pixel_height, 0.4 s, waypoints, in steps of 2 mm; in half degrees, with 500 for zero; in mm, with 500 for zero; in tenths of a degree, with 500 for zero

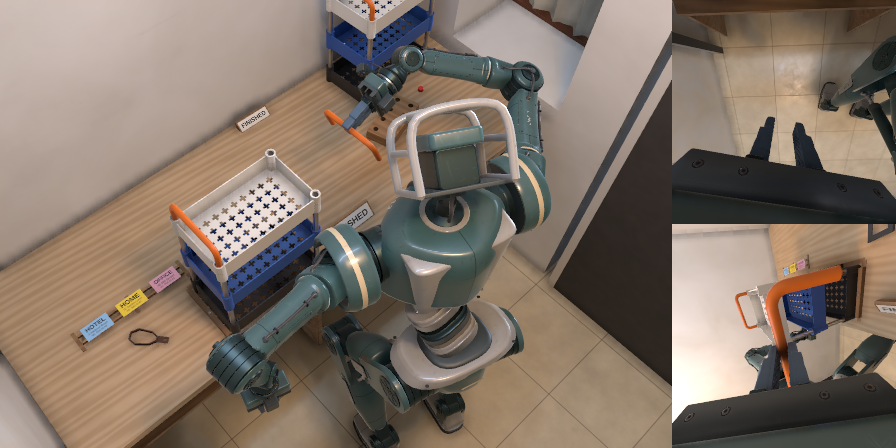R 42 1239 1081, -65 39 -66, 27 92 28, 13. L -150 1677 567, 0 100 0, 89 0 46, 27. Base. Camera 2317, 1 84 55, 100 -1 0

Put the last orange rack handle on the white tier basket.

R305135574476504524487 L267403320 B500500500
